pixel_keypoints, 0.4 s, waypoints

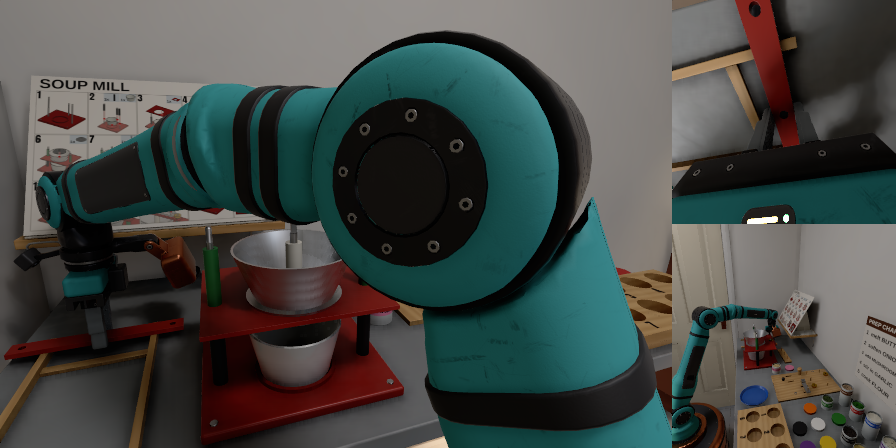R -379 179 584, -2 97 26, -36 -25 90, 28. Base. Camera 353, 1 -97 -26

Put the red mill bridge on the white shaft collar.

R250499470260612493263605451 B500500500
